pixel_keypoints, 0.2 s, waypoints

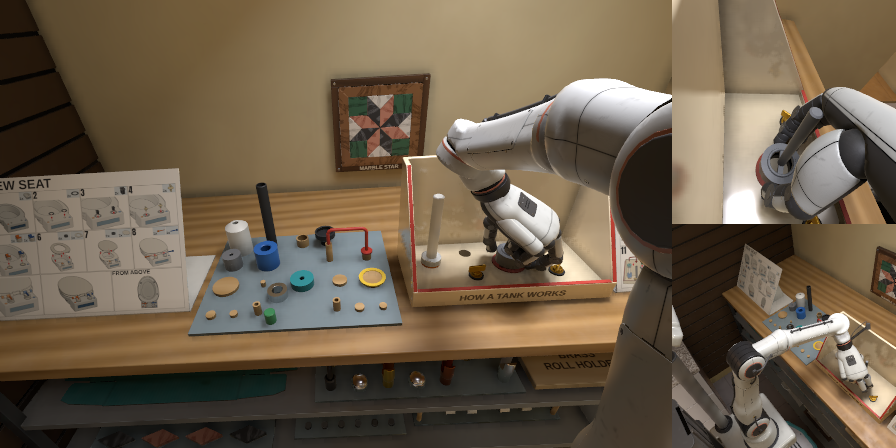R 377 60 726, 11 63 77, 87 31 -38, 55, tips 22 29 176, 35 105 178, 9 106 178, -13 60 80, -32 60 72. Base. Camera 531, -5 -84 -54

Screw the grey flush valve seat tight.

R701486497654536481692542515t500497500i500502500m500503500r500500500l500500500 B500501500
